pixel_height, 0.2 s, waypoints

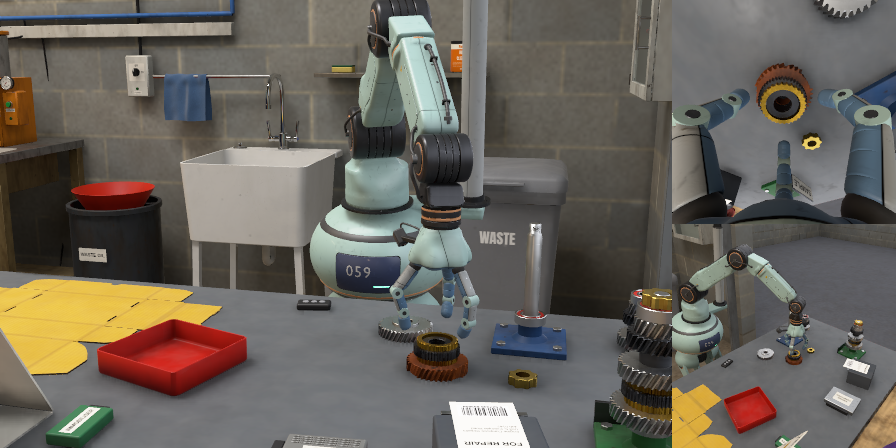R 155 404 1129, 0 100 0, 99 0 14, 86, tips 0 -51 147, 44 25 147, -44 25 147. Base. Camera 487, 0 22 98, 100 1 0

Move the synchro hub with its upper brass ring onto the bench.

R437343042500499500501t500500500i501500500m500500500 B500500500
